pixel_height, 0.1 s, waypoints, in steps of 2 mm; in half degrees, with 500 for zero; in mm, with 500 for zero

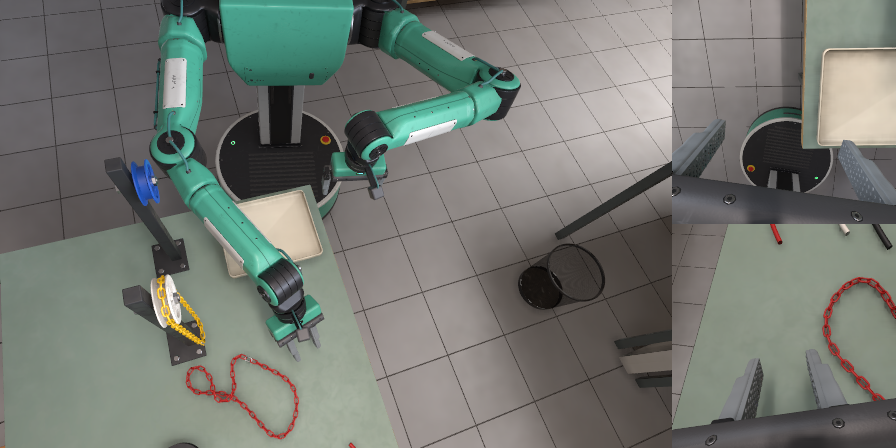R 55 959 114, 31 81 -50, -83 -3 -56, 42. L 141 840 467, 0 100 0, -99 0 -12, 110. Camera 1851, 12 91 40, 99 -13 0

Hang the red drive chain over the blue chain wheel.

R305348442500500500500 L349188501500500500500
